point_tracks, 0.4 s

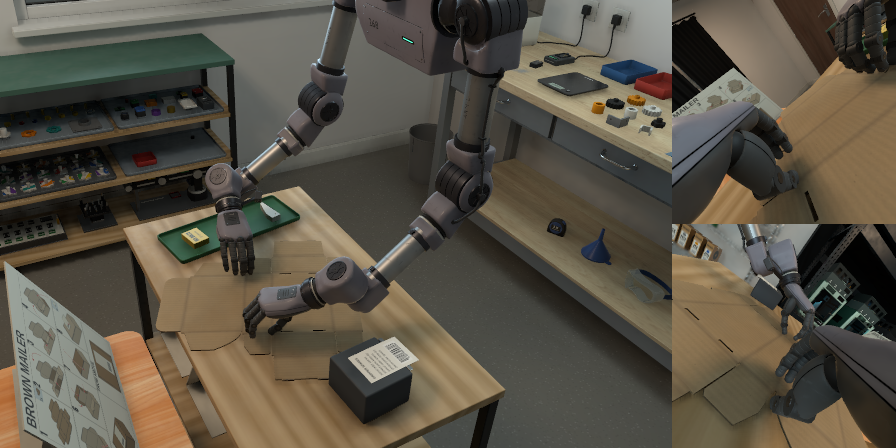R -216 103 1549, 7 97 24, 31 21 -93, 25, tips 13 27 125, 22 66 125, 5 67 125, -13 67 122, -32 68 109. L -154 217 1377, -38 77 51, 92 34 19, 24, tips 14 -28 124, 22 -66 125, 5 -66 125, -13 -67 122, -32 -68 109. Base. Camera 1742, 4 -84 -54
0: (239.4, 217.3, 1.520)
1: (242.7, 263.6, 1.570)
2: (246.2, 268.7, 1.528)
3: (0.013, 0.027, 0.125)
4: (0.022, 0.066, 0.125)
5: (0.005, 0.067, 0.125)
6: (-0.013, 0.067, 0.122)
7: (-0.032, 0.068, 0.109)
10: (282.0, 284.4, 1.316)
11: (272.3, 328.5, 1.381)
12: (252.9, 322.2, 1.373)
13: (0.014, -0.028, 0.124)
14: (0.022, -0.066, 0.125)
15: (0.005, -0.066, 0.125)
16: (-0.013, -0.067, 0.122)
17: (-0.032, -0.068, 0.109)
base: (0.000, 0.000, 0.000)

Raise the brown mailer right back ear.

0: (246.3, 221.5, 1.510)
1: (249.3, 267.6, 1.562)
2: (252.8, 273.5, 1.517)
3: (0.015, 0.023, 0.125)
4: (0.022, 0.067, 0.125)
10: (308.6, 285.6, 1.321)
11: (299.2, 329.6, 1.387)
12: (277.2, 321.8, 1.379)
13: (0.016, -0.021, 0.125)
14: (0.022, -0.067, 0.125)
